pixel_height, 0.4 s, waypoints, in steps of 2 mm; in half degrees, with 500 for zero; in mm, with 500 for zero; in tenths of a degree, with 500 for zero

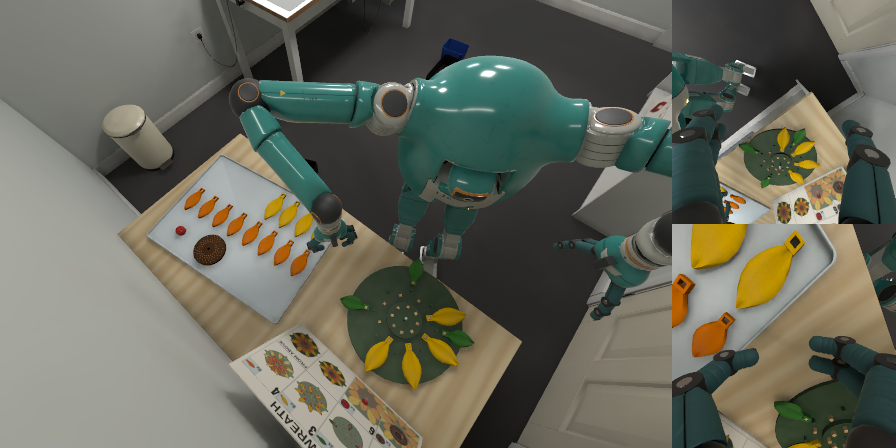R -51 867 340, 0 100 0, 95 0 30, 49, tips 0 -34 131, 12 32 131, -12 33 132. L 476 652 173, 1 100 0, 13 0 -99, 126, tips 0 75 145, 12 -74 147, -12 -74 147. Base. Camera 1711, -4 90 43, 100 5 0

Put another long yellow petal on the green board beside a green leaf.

R300222422500553500499t500500500i500500500m500499500 L580277529500501500500 B500500500
